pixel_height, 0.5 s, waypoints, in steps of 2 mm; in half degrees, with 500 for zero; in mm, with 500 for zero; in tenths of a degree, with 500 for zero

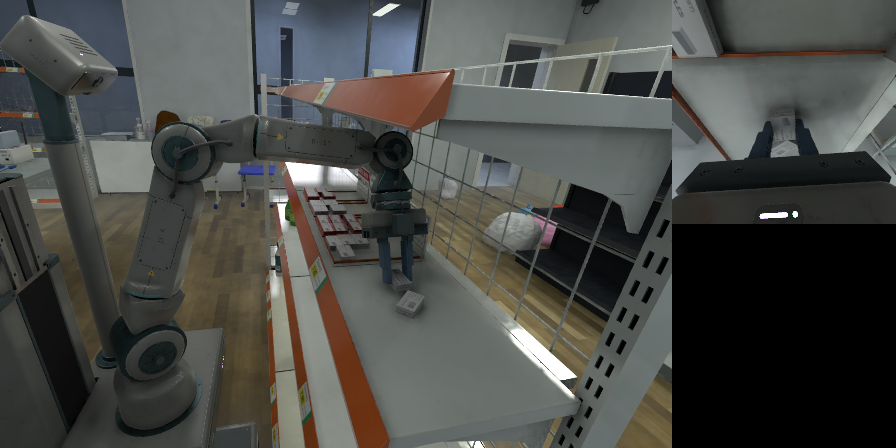R 130 304 508, 12 92 -37, 96 -1 29, 30. Base. Camera 1280, 2 38 93, 100 -5 0

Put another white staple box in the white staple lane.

R376255500533549460490 B500500500
